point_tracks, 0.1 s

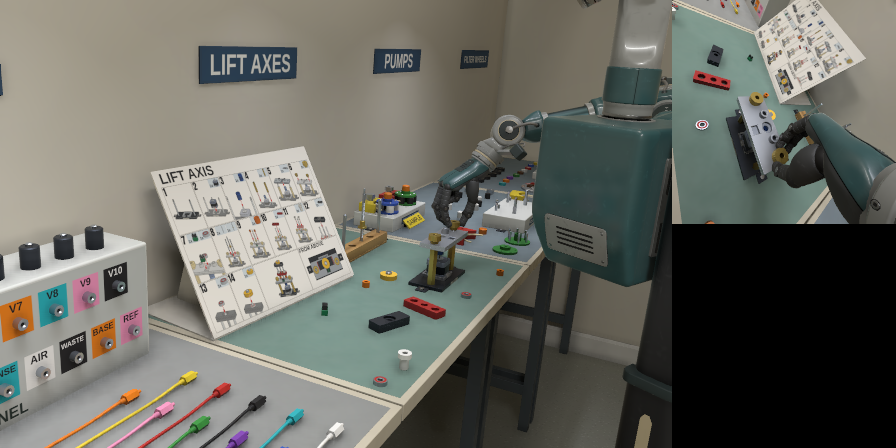R 263 -8 1482, -6 96 27, -98 0 -20, 19, tips 15 31 124, 24 65 125, 6 65 125, -10 43 56, -22 42 51. Base. Camera 504, 5 -96 -27
0: (460.1, 165.9, 1.450)
1: (462.6, 219.4, 1.486)
2: (446.0, 219.4, 1.478)
3: (0.015, 0.031, 0.124)
4: (0.024, 0.065, 0.125)
5: (0.006, 0.065, 0.125)
6: (-0.010, 0.043, 0.056)
7: (-0.022, 0.042, 0.051)
base: (0.000, 0.000, 0.000)

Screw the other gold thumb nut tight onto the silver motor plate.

0: (460.1, 165.7, 1.450)
1: (462.3, 219.2, 1.486)
2: (446.3, 219.2, 1.478)
3: (0.015, 0.031, 0.123)
4: (0.024, 0.066, 0.125)
5: (0.006, 0.066, 0.125)
6: (-0.010, 0.042, 0.056)
7: (-0.022, 0.041, 0.052)
